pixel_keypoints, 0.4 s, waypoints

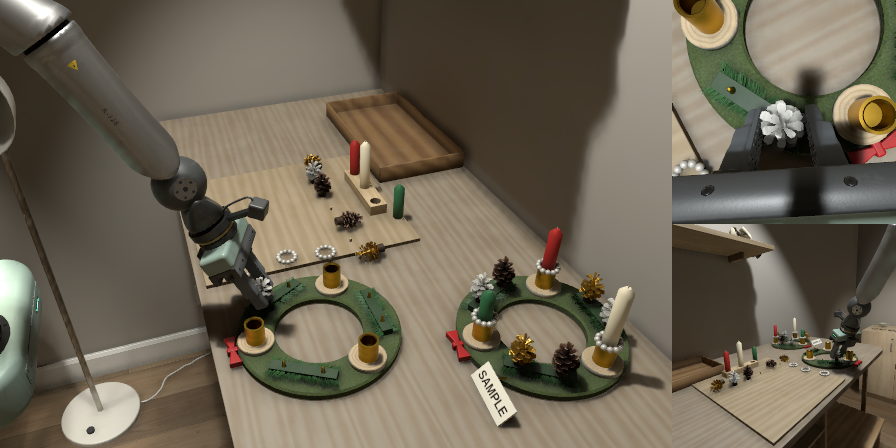R -118 108 947, 46 74 49, -8 59 -81, 35. Camera 1572, -1 -82 -57

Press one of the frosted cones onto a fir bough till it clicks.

R384514498428582493422611502
